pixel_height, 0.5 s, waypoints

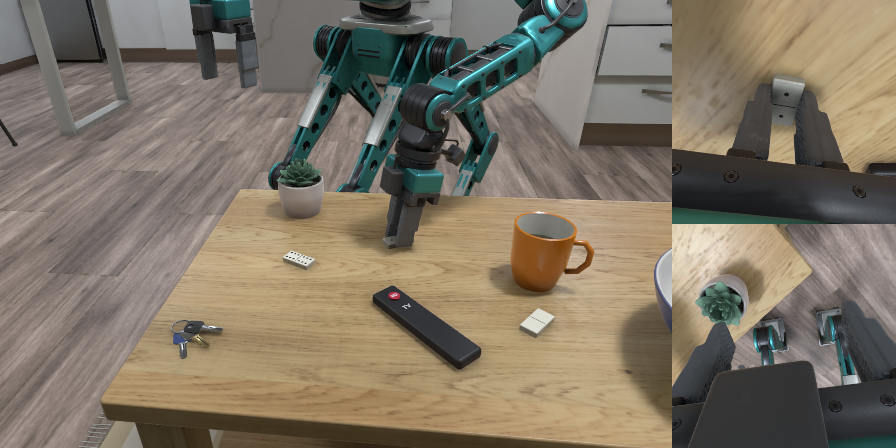R -188 186 857, 0 100 0, -76 0 65, 94. L 95 411 694, -16 98 -7, 39 0 -92, 23. Camera 428, -1 49 87, 100 2 0

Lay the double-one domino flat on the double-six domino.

R227074242 L396223037500501500477
